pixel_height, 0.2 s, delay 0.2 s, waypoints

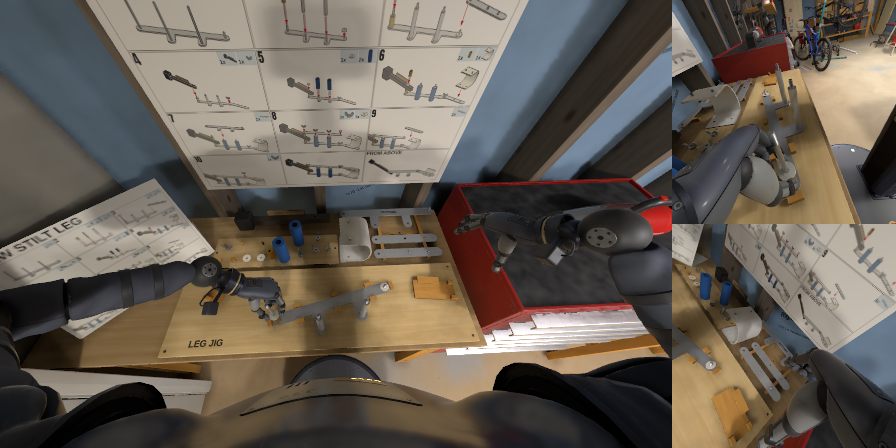R 344 473 277, -9 100 -1, -46 -3 89, 96, tips 15 -12 123, 21 105 124, 4 106 125, -13 107 122, -28 104 102. L -176 662 170, 16 91 -38, -95 3 -32, 13, tips 14 -27 125, 15 -65 126, 7 -44 66, -10 -42 59, -22 -41 54. Base. Camera 722, 0 80 59, 100 0 0

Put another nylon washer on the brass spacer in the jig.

R455245206500510500471t500520501i500480501m500480500r500480500l501485507 L272312066499500499504t500503500i500497500m500500500r500500500l501500499 B500500500
